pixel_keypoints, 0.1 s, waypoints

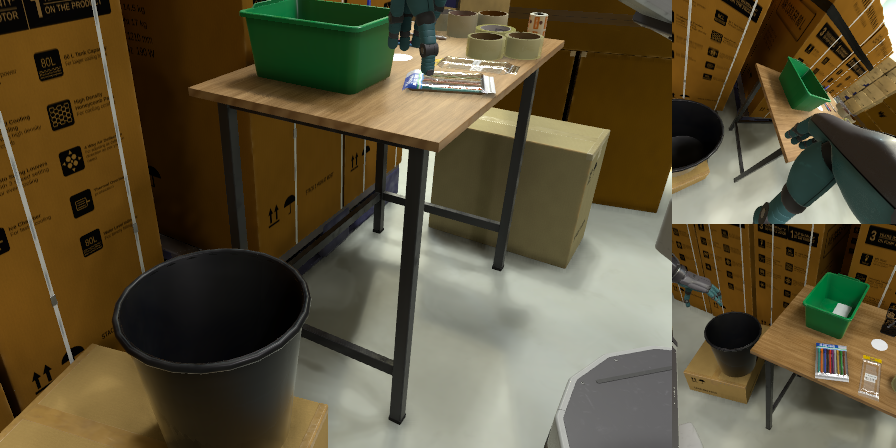R 95 -218 741, 0 86 50, -23 -49 84, 93, tips 15 -10 122, 21 103 119, 4 105 123, -13 105 119, -28 101 98. Camera 1123, 1 -86 -50

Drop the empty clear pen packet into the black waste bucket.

R582112509
